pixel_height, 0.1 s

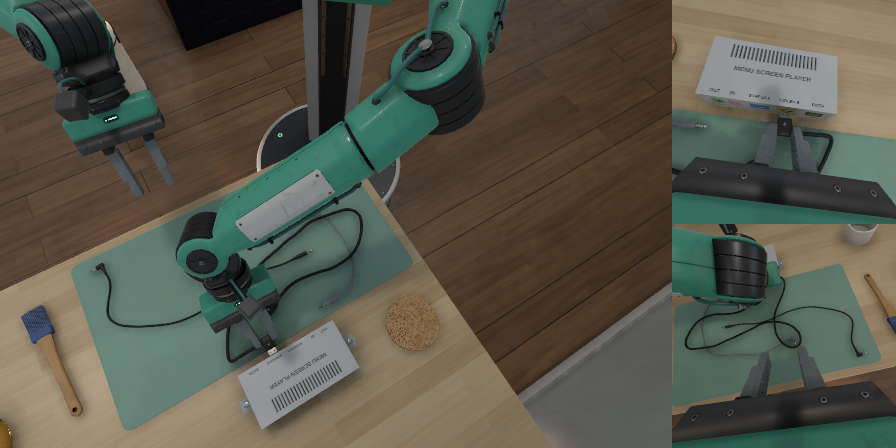R -257 510 272, 26 81 -52, -90 0 -44, 36. L -97 670 66, 30 81 -51, -87 2 -49, 19. Camera 706, 4 93 38, 100 -4 0

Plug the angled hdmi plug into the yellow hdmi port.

R151181196 L262334037502503497481
